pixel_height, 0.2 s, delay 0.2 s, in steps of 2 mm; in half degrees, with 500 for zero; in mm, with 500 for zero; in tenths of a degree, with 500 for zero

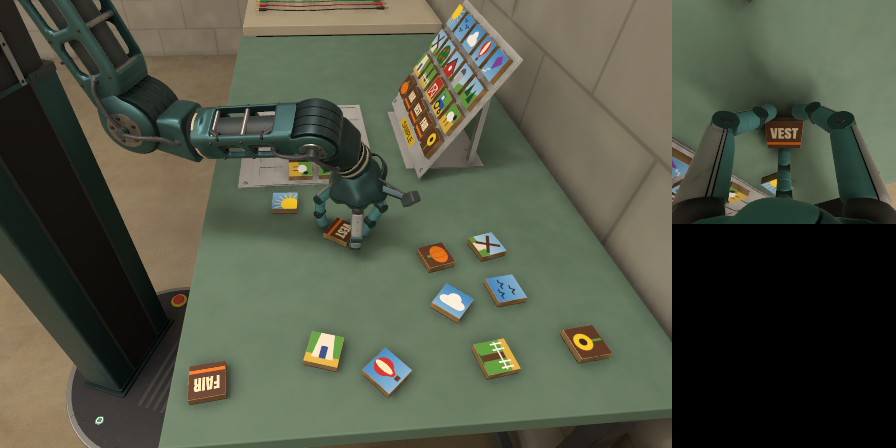R 40 541 539, 0 100 0, -87 0 -49, 53, tips 0 -20 153, 17 10 152, -55 32 152. Base. Camera 1378, 1 69 72, 100 -1 0

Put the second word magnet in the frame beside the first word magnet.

R354232419500500500492t500500500i500500500m511493500 B500500500
